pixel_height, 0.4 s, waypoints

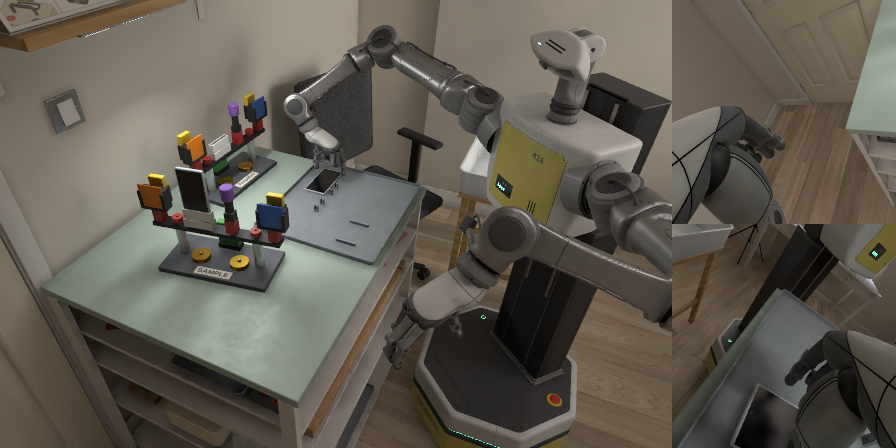R -19 833 1395, 2 100 -1, 88 -2 -48, 56, tips 11 2 134, 16 100 136, 7 47 80, -11 44 71. L 146 639 519, 0 100 0, 93 0 38, 104, tips 9 10 133, 25 -112 135, 6 -113 135, -11 -113 131. Base. Camera 872, 0 61 79, 100 0 0

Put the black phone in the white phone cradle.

R329169029491500504497t500501499i500499499m499500500r500499500 L423338233 B500500500
